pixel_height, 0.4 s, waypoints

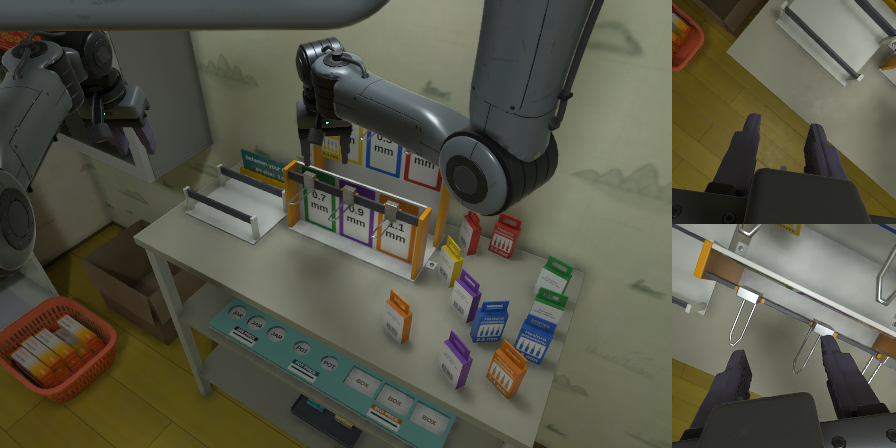R -24 485 772, 0 97 24, 100 -2 6, 62. L -365 432 729, 1 94 34, 100 0 -2, 40. Base. Camera 753, -1 65 76, 100 1 0

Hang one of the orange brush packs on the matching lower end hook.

R346181252494429498500 L136144322500500500500 B500500500
